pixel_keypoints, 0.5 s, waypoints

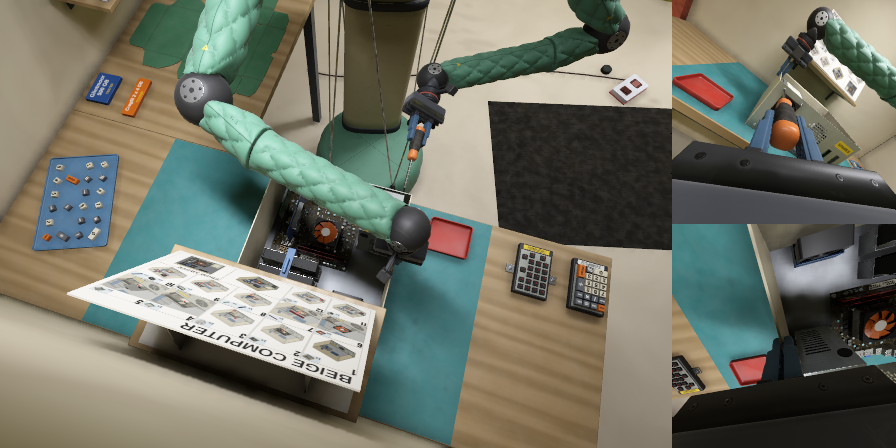R 142 84 1012, 1 36 93, -96 -26 11, 3. L 218 -228 1137, -28 90 -34, -86 -39 -33, 29. Base. Camera 1138, -1 -36 -93

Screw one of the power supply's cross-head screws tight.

R564527500561552501554549500 L588322498576375511582374485 B500500500
